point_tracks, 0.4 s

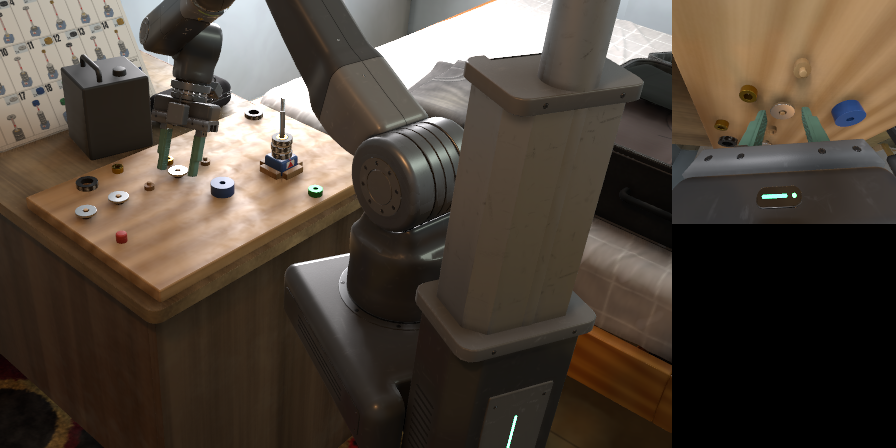R -285 -104 1478, -19 97 16, 95 22 -23, 50. Base. Camera 797, 6 -83 -55
0: (187.5, 99.3, 1.459)
1: (159.5, 161.5, 1.486)
2: (194.5, 169.5, 1.470)
base: (0.000, 0.000, 0.000)

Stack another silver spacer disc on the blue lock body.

0: (187.3, 99.2, 1.459)
1: (169.2, 163.6, 1.482)
2: (184.2, 167.0, 1.475)
